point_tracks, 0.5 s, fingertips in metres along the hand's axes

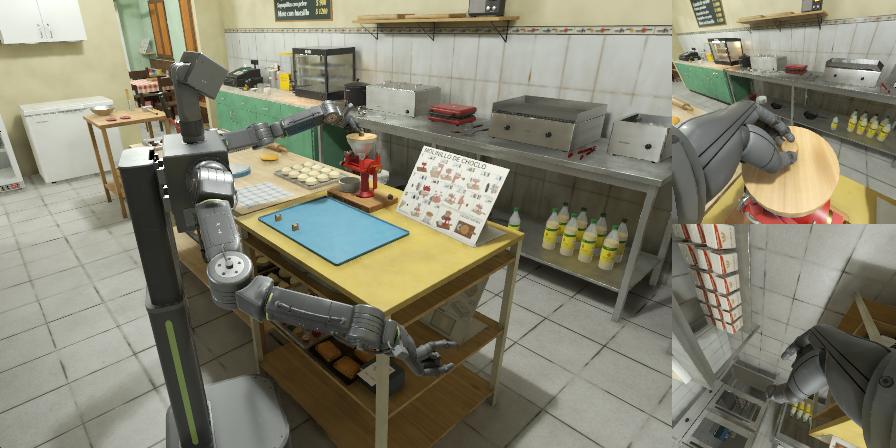R 235 274 919, 98 -10 15, 3 90 43, 27, tips 12 12 105, 12 66 106, 6 37 63, -8 34 55, -18 33 50. L 106 -400 1921, 69 62 37, -2 53 -84, 12, tips 11 -26 104, 20 -49 105, 4 -53 106, -9 -36 47, -18 -35 43. Base. Camera 765, -3 -91 -42
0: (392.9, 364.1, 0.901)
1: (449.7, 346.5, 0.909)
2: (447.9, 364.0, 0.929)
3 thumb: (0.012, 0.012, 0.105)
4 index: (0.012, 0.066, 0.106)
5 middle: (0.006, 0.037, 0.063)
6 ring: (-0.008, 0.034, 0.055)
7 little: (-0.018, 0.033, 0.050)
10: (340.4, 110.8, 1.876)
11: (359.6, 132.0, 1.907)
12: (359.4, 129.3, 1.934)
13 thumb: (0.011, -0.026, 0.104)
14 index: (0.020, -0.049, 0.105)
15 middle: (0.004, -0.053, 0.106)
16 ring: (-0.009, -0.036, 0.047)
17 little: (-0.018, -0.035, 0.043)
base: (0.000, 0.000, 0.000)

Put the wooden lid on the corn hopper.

0: (392.9, 364.1, 0.901)
1: (449.7, 346.4, 0.909)
2: (447.9, 364.0, 0.929)
7 little: (-0.018, 0.033, 0.049)
10: (340.2, 111.6, 1.874)
11: (359.5, 131.9, 1.912)
12: (359.4, 130.1, 1.929)
13 thumb: (0.014, -0.050, 0.095)
14 index: (0.018, -0.038, 0.100)
15 middle: (0.004, -0.036, 0.097)
